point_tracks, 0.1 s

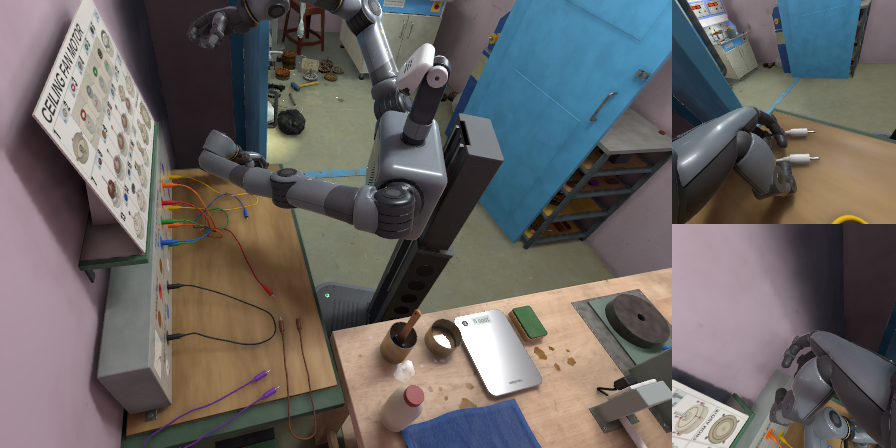R -348 -447 926, -64 77 -5, -63 -48 62, 18, tips 17 23 107, 26 70 109, 6 44 75, -13 40 66. L -280 -164 1346, 17 78 60, -40 61 -68, 10, tips 17 -27 108, 25 -63 109, 6 -44 75, -13 -40 67. Base. Camera 951, 16 -66 -74
0: (227.1, 8.5, 0.932)
1: (198.9, 45.6, 0.915)
2: (192.9, 42.8, 0.938)
3: (0.017, 0.023, 0.107)
4: (0.026, 0.070, 0.109)
5: (0.006, 0.044, 0.075)
6: (-0.013, 0.040, 0.066)
10: (247.8, 148.1, 1.274)
11: (255.8, 180.1, 1.336)
12: (260.2, 175.7, 1.356)
13: (0.017, -0.027, 0.108)
14: (0.025, -0.063, 0.109)
15: (0.006, -0.044, 0.075)
16: (-0.013, -0.040, 0.067)
base: (0.000, 0.000, 0.000)

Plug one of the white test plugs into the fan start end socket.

0: (227.0, 8.5, 0.932)
1: (198.8, 45.6, 0.914)
2: (192.8, 42.8, 0.938)
3: (0.018, 0.023, 0.108)
6: (-0.013, 0.040, 0.067)
10: (248.1, 150.2, 1.281)
11: (256.3, 181.6, 1.344)
12: (260.2, 177.8, 1.362)
13: (0.017, -0.029, 0.108)
14: (0.025, -0.058, 0.109)
